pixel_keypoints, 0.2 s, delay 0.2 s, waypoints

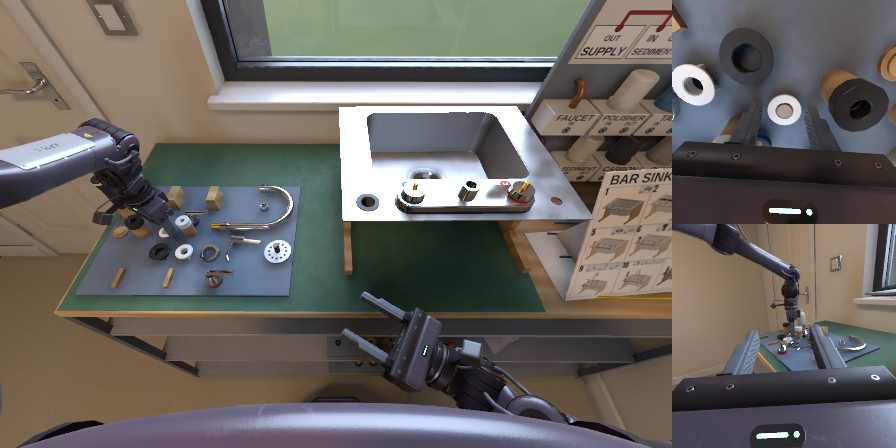R 37 149 464, -86 -49 12, 47 -70 53, 57. L -450 13 761, 0 60 80, -87 -40 30, 49. Base. Head 0 53. Camera 645, 0 -60 -80

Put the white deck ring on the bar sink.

R588698499511669500532607500 L305461504327503496334510512 B500500500 E501497
